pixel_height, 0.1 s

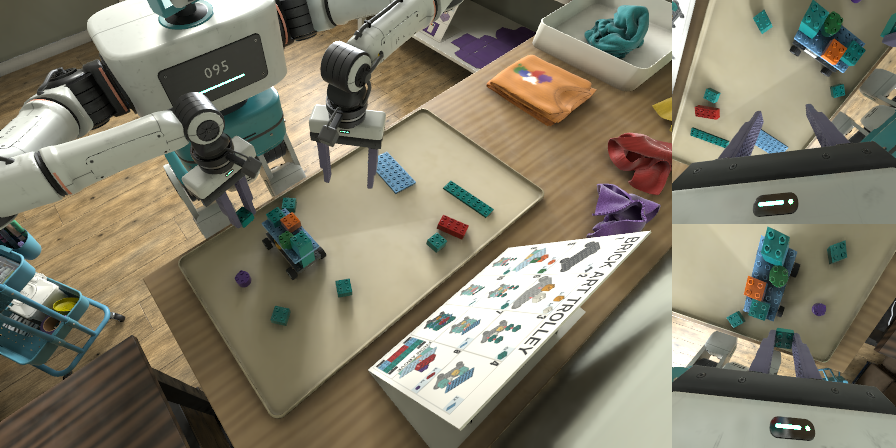R -225 635 438, 0 100 0, -63 0 -77, 30. L 0 604 504, 0 100 0, -98 0 21, 80. Base. Camera 761, -4 84 54, 100 5 0

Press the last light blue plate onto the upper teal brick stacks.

R251209136500508500470 L359170141501483501500 B500500500
